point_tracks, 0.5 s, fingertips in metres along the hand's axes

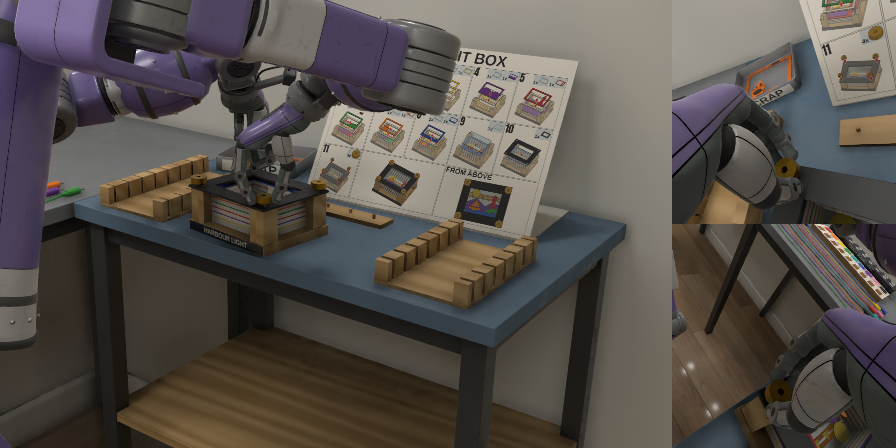R -105 -43 1338, -2 94 33, -99 -6 10, 16, tips 15 30 124, 24 62 125, 7 61 125, -10 43 56. L -133 -106 1511, -2 94 34, -5 34 -94, 17, tips 15 -30 124, 23 -61 125, 6 -63 125, -10 -43 56. Base. Camera 503, 2 -94 -34
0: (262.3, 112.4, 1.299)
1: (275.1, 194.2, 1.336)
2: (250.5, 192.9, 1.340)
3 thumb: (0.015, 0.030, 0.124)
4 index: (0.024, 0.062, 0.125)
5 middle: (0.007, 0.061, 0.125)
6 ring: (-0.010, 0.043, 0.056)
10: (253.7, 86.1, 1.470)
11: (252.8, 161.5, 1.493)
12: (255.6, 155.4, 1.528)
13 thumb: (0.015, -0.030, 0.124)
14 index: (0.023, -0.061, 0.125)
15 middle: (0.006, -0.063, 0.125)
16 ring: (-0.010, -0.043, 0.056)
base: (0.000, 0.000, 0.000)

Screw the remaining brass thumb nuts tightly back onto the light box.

0: (262.0, 113.2, 1.298)
1: (265.7, 196.4, 1.329)
2: (259.2, 192.4, 1.346)
3 thumb: (0.016, 0.042, 0.121)
4 index: (0.023, 0.056, 0.124)
5 middle: (0.006, 0.057, 0.123)
10: (253.1, 86.8, 1.468)
11: (247.7, 160.1, 1.504)
12: (259.4, 158.2, 1.515)
13 thumb: (0.015, -0.040, 0.121)
14 index: (0.023, -0.058, 0.125)
15 middle: (0.006, -0.057, 0.123)
